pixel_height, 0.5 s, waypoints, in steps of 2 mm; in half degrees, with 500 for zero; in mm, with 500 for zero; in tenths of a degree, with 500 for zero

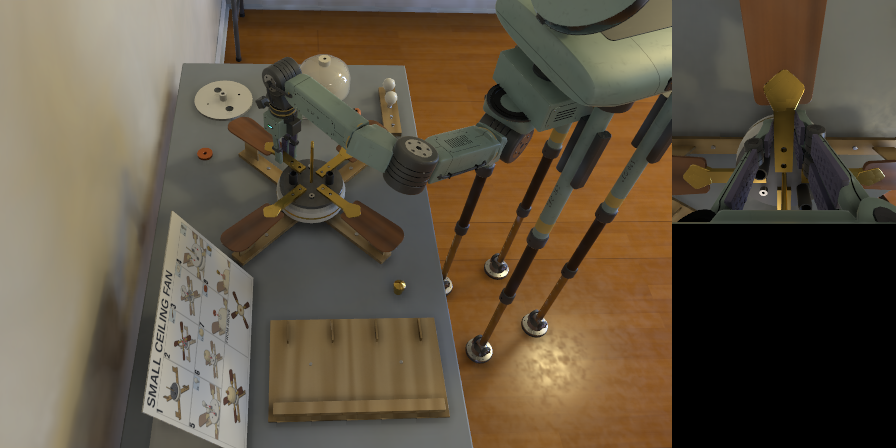R -75 1142 1097, 0 100 0, 67 0 74, 23. Base. Camera 2042, 4 79 61, 100 -5 0

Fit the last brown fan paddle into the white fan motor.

R283155444500500501488 B500500500
